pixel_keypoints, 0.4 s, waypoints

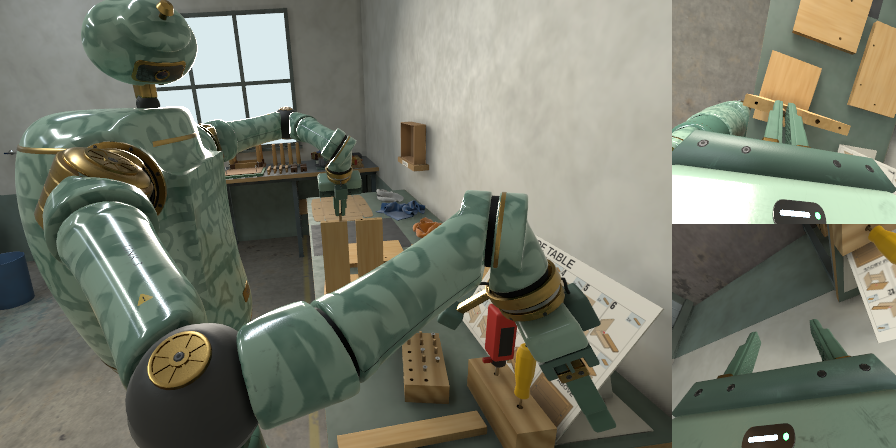R 266 177 407, 54 82 19, 17 -33 93, 70. L 12 -37 1067, 2 72 69, 99 -10 7, 6. Base. Camera 1443, -7 -94 -32

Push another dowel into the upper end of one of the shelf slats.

R695612501763792502726700502 L502425499510475499497477498 B500500500
